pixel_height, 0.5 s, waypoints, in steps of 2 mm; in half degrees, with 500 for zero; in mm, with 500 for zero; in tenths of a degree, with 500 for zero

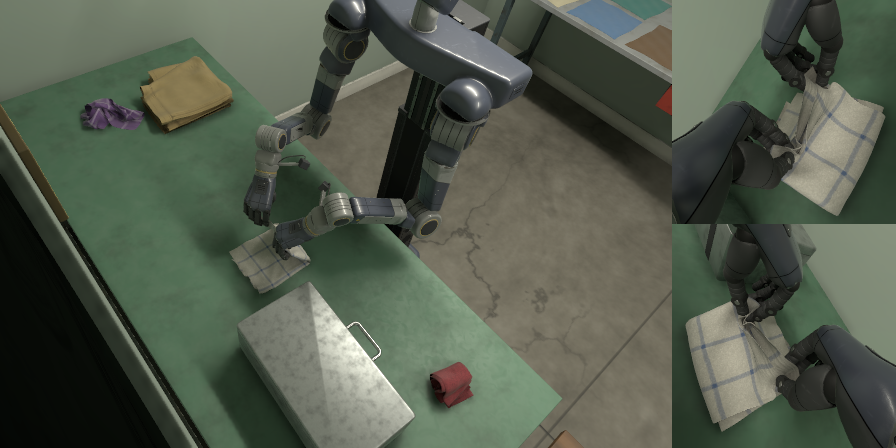R -92 1139 837, 2 100 -3, -22 -2 -97, 0, tips 14 49 121, 20 58 126, 4 53 123, -13 50 122, -28 53 109. L -22 1145 751, -2 100 3, 100 2 4, 0, tips 17 -47 121, 20 -58 126, 4 -54 125, -13 -50 122, -28 -53 109. Base. Camera 2041, 8 80 59, 100 -10 0

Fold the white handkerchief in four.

R256226444509500488500t505518490i499481492m501496498r500500500l500501500 L279253442509500489501t502481491i500518493m500507497r500500500l500501500 B500500500
